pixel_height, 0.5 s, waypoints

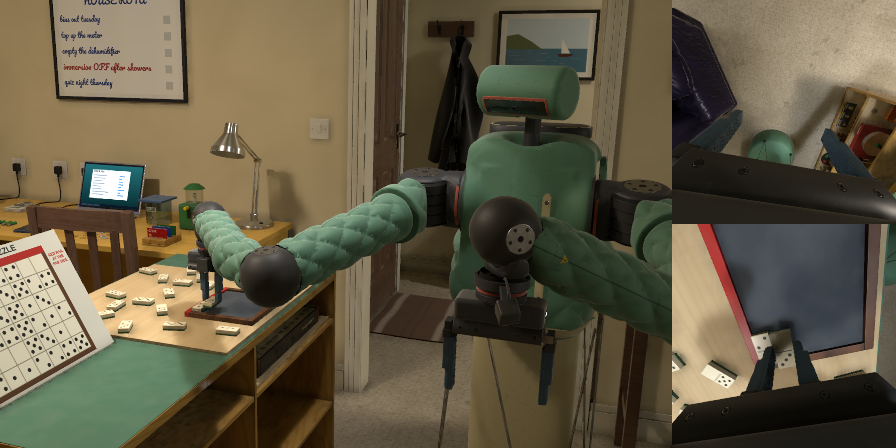R -316 594 1750, 1 100 0, 94 0 -33, 26. L 213 410 855, 0 100 0, -93 0 36, 110. Base. Camera 652, 0 22 98, 100 -1 0

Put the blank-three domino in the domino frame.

R211297052500500500492 L495385242500500500500 B500500500
